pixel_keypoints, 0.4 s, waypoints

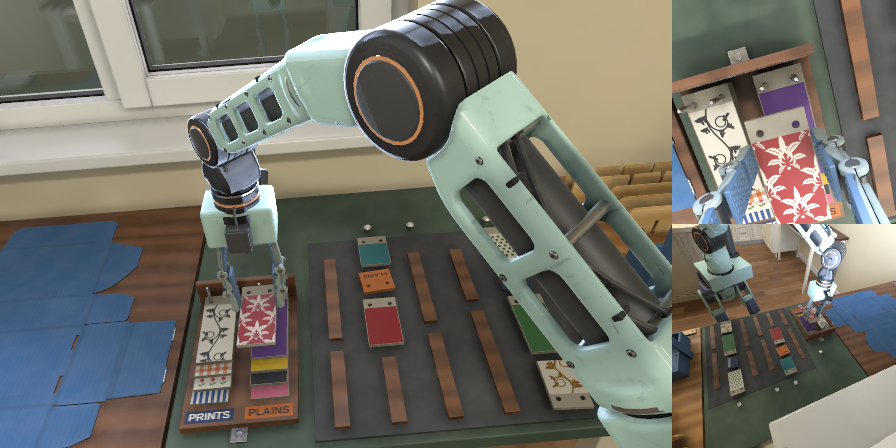R -122 109 836, 6 79 61, 100 -8 1, 55. Camera 703, -5 -78 -62

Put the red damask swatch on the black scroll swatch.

R366503537361592534402588535
